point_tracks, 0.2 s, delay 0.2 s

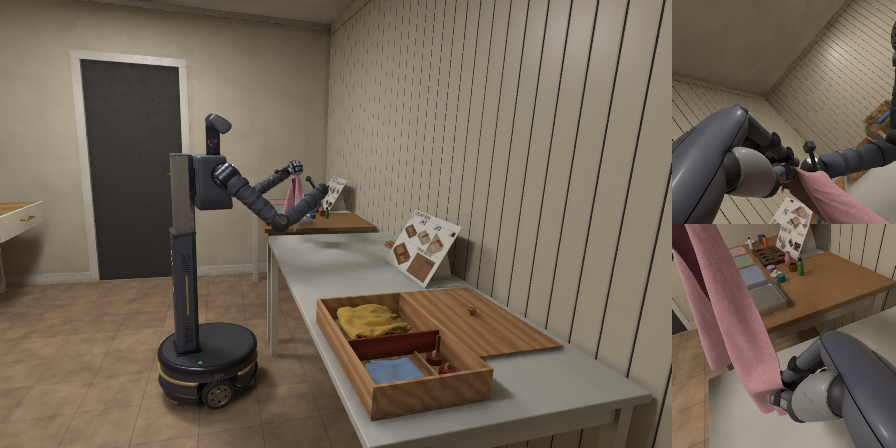R -178 -89 2257, -69 61 40, 37 -18 91, 0, tips 15 40 125, 21 51 126, 6 49 126, -12 47 122, -28 49 109. L -239 -294 2337, 30 67 -68, -1 71 70, 0, tips 13 -43 124, 22 -50 125, 2 -48 126, -13 -47 122, -28 -49 109. Base. Camera 605, 4 -98 -21
0: (317.8, 193.9, 2.209)
1: (302.8, 207.6, 2.248)
2: (304.4, 207.0, 2.266)
3: (0.015, 0.040, 0.125)
4: (0.021, 0.051, 0.126)
5: (0.006, 0.049, 0.126)
6: (-0.012, 0.047, 0.122)
7: (-0.028, 0.049, 0.109)
10: (289.7, 161.5, 2.419)
11: (294.4, 174.4, 2.344)
12: (294.2, 171.6, 2.330)
13: (0.013, -0.043, 0.124)
14: (0.022, -0.050, 0.125)
15: (0.002, -0.048, 0.126)
16: (-0.013, -0.047, 0.122)
17: (-0.028, -0.049, 0.109)
base: (0.000, 0.000, 0.000)

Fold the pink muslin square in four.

0: (316.2, 188.7, 2.171)
1: (302.7, 204.3, 2.211)
2: (304.4, 203.8, 2.229)
3: (0.021, 0.079, 0.103)
4: (0.019, 0.027, 0.114)
5: (0.005, 0.037, 0.119)
10: (286.2, 161.4, 2.404)
11: (291.8, 175.2, 2.337)
12: (291.8, 172.6, 2.322)
13: (0.020, -0.079, 0.104)
14: (0.019, -0.028, 0.115)
15: (0.006, -0.036, 0.119)
17: (-0.028, -0.050, 0.109)
